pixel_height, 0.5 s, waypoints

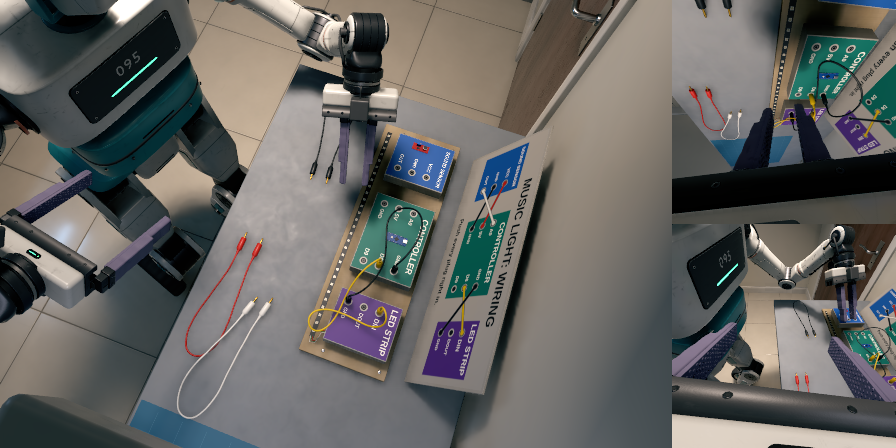R -295 714 297, 42 49 76, 86 4 -50, 128. L 50 908 436, -4 76 -64, 100 -2 -9, 30. Camera 1071, 2 94 35, 100 -2 0

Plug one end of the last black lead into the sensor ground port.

R122203357500500500500 L330157050507519502500
